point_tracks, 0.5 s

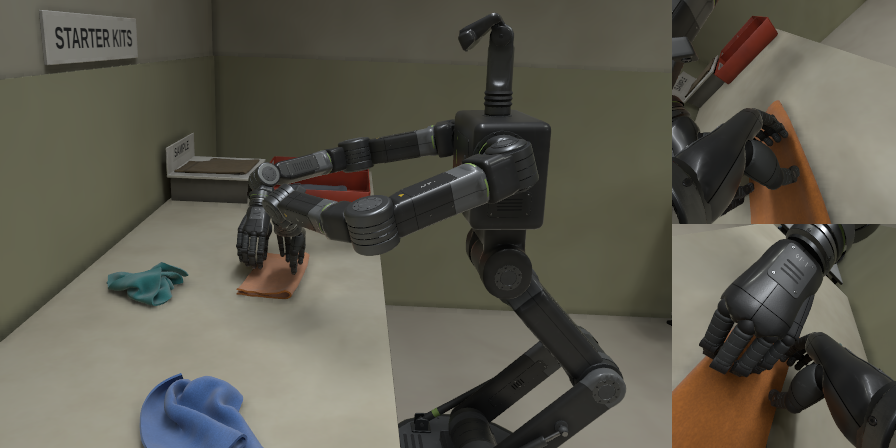R -195 93 1586, -3 96 27, -11 26 -96, 48, tips 15 16 124, 20 78 126, 4 79 125, -12 78 121, -27 80 110. L -102 103 1566, -3 94 33, -11 32 -94, 48, tips 15 -15 124, 21 -78 125, 4 -79 125, -13 -79 121, -27 -81 109. Base. Camera 602, 4 -96 -29
0: (259.9, 214.1, 1.554)
1: (263.0, 254.7, 1.618)
2: (257.0, 263.0, 1.553)
3: (0.015, 0.016, 0.124)
4: (0.020, 0.078, 0.126)
5: (0.004, 0.079, 0.125)
6: (-0.012, 0.078, 0.121)
7: (-0.027, 0.080, 0.110)
10: (295.4, 219.0, 1.527)
11: (292.9, 268.4, 1.534)
12: (297.5, 258.2, 1.598)
13: (0.015, -0.015, 0.124)
14: (0.021, -0.078, 0.125)
15: (0.004, -0.079, 0.125)
16: (-0.013, -0.079, 0.121)
17: (-0.027, -0.081, 0.109)
base: (0.000, 0.000, 0.000)

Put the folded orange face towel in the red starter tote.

0: (257.9, 222.0, 1.555)
1: (260.9, 262.2, 1.619)
2: (254.8, 270.9, 1.554)
4: (0.021, 0.078, 0.126)
6: (-0.012, 0.079, 0.121)
10: (293.7, 225.8, 1.538)
11: (291.0, 274.8, 1.546)
12: (295.6, 264.5, 1.609)
13: (0.015, -0.016, 0.124)
16: (-0.013, -0.079, 0.122)
17: (-0.027, -0.081, 0.110)
